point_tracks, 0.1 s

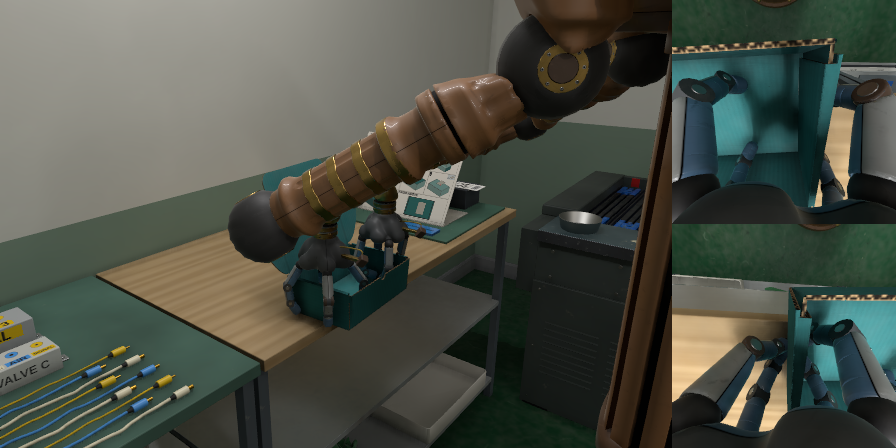R 126 137 1498, 0 94 33, -99 5 -15, 8, tips 0 -3 176, 26 5 169, 6 25 168, -8 6 178. L -25 197 1320, 0 95 31, 10 31 -95, 126, tips 0 69 179, 78 -1 179, 1 -77 178, -68 0 179. Base. Camera 642, -1 -94 -33
0: (382.8, 231.8, 1.459)
1: (386.4, 272.9, 1.500)
2: (376.3, 273.5, 1.496)
3: (0.000, -0.003, 0.176)
4: (0.026, 0.005, 0.169)
5: (0.006, 0.025, 0.168)
6: (-0.008, 0.006, 0.178)
10: (323.9, 258.4, 1.282)
11: (327.1, 319.5, 1.251)
12: (321.9, 292.0, 1.389)
13: (0.000, 0.069, 0.179)
14: (0.078, -0.001, 0.179)
15: (0.001, -0.077, 0.178)
16: (-0.068, 0.000, 0.179)
base: (0.000, 0.000, 0.000)

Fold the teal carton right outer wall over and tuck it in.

0: (381.6, 233.6, 1.458)
1: (383.9, 274.9, 1.498)
2: (376.8, 275.4, 1.495)
3: (0.000, 0.022, 0.157)
4: (0.017, 0.000, 0.165)
5: (0.000, 0.016, 0.164)
6: (0.033, 0.000, 0.143)
10: (328.1, 254.6, 1.279)
11: (330.6, 314.9, 1.247)
12: (323.4, 290.5, 1.379)
13: (0.000, 0.067, 0.179)
14: (0.076, -0.001, 0.179)
15: (0.002, -0.070, 0.179)
16: (-0.066, 0.000, 0.179)
